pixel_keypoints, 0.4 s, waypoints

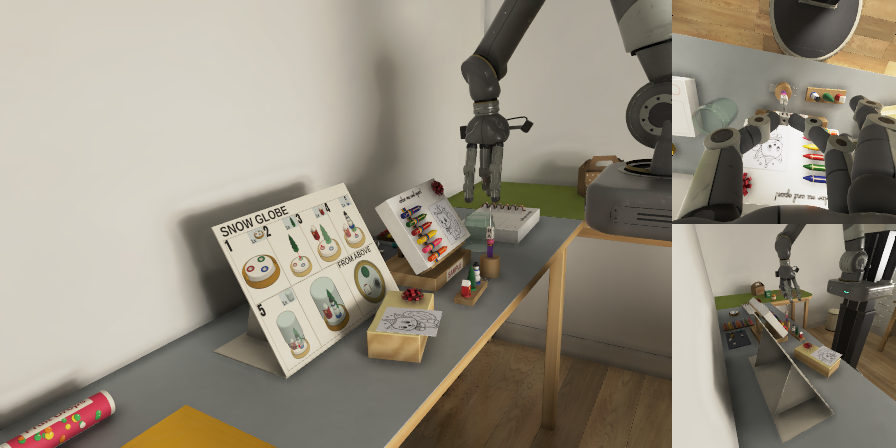R 380 -93 1299, 13 97 23, -48 26 -84, 10, tips 0 -17 175, 30 94 177, 0 16 177, -30 95 177. Camera 518, -6 -96 -27

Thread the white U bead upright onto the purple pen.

R650375502653446498651449505t500508497i500500500m500487495r500500500
